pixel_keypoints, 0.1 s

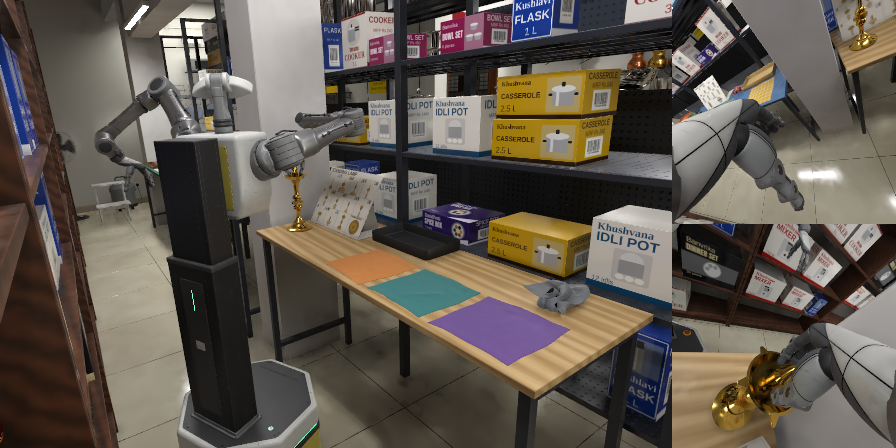R -195 -247 2017, 5 96 29, -100 3 9, 37, tips 14 24 134, 25 77 136, 6 77 135, -10 43 71. L -891 -169 1929, 6 96 28, -55 26 -79, 104, tips 9 10 133, 25 -112 135, 7 -113 135, -11 -113 131. Base. Camera 597, -6 -96 -28

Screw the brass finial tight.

R456383501464421504452422496t500500500r500500500 L299404500 B500500500
